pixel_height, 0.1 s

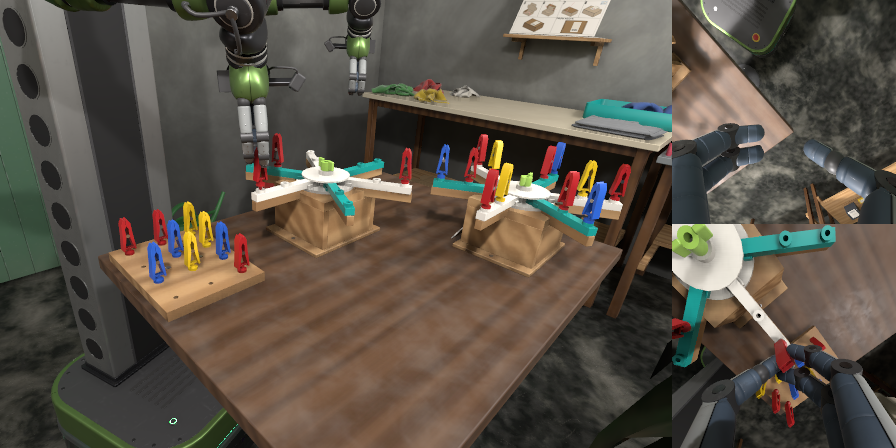R -120 191 654, 7 99 -7, 20 -8 -98, 0, tips 0 -10 144, 12 11 146, -12 -2 142. L 57 148 1130, 0 100 0, -1 0 100, 37, tips 0 28 130, 12 -27 131, -12 -26 131. Base. Camera 354, 2 42 91, 100 -5 0

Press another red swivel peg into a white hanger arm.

R254160154500500500500t500532477i500465478m500480487 L354093206500500500501t500500500i500500500m500500500 B500500500
